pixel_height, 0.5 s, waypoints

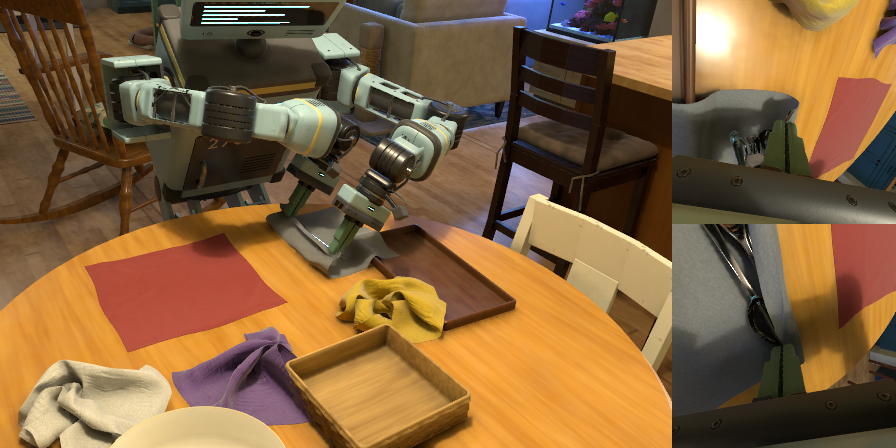R -69 678 1344, -49 82 -30, -71 -57 -41, 2. L 33 667 1162, -50 82 -29, -71 -58 -40, 2. Base. Camera 717, 2 47 88, 100 -5 0

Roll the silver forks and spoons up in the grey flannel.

R290209040500500500512 L335247050500500500512 B500500500
